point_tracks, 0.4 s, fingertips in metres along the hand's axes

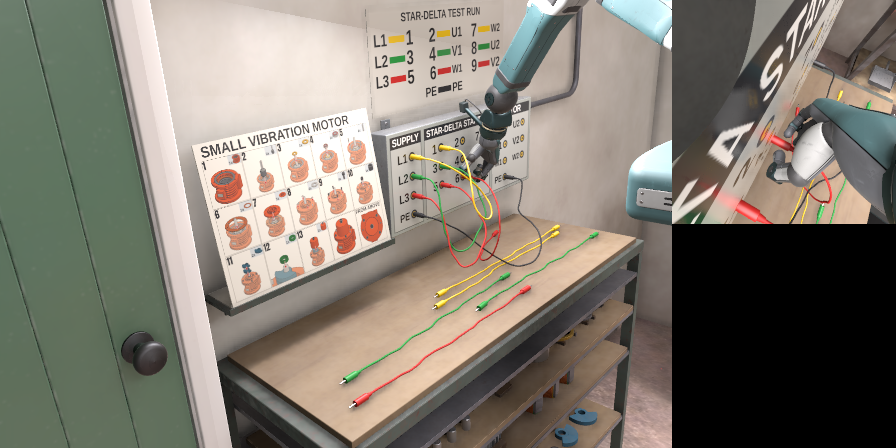R 345 -116 1458, -57 79 22, 66 27 70, 14, tips 17 27 107, 17 68 108, 6 44 71. Camera 1472, -9 -94 -33
0: (494.5, 141.3, 1.431)
1: (462.6, 176.8, 1.446)
2: (469.0, 181.0, 1.470)
3 thumb: (0.017, 0.027, 0.107)
4 index: (0.017, 0.068, 0.108)
5 middle: (0.006, 0.044, 0.071)

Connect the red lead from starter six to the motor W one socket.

0: (496.1, 140.6, 1.429)
1: (464.2, 176.1, 1.444)
2: (470.3, 180.2, 1.467)
4 index: (0.017, 0.067, 0.108)
5 middle: (0.006, 0.043, 0.074)
